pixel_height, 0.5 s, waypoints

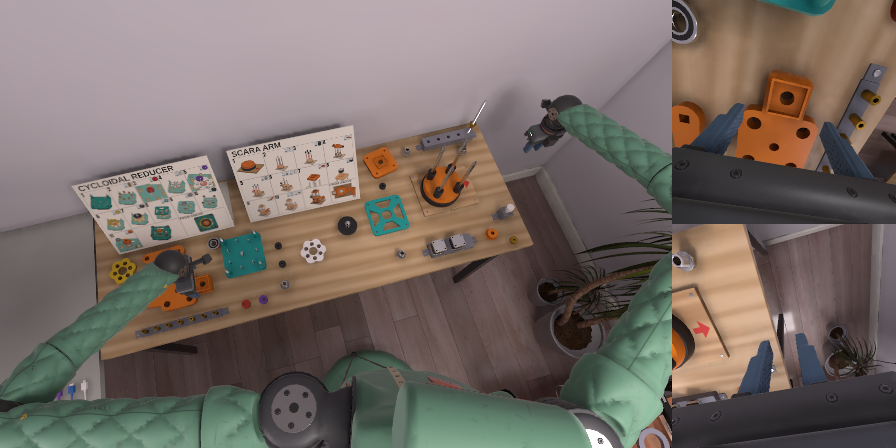R 675 1148 712, 1 100 1, 97 -1 25, 28. L -475 1256 269, -3 100 -1, 26 0 -96, 88. Base. Camera 1329, 0 94 35, 100 0 0

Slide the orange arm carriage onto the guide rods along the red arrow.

R531147181 L199284013500501501500 B500500500
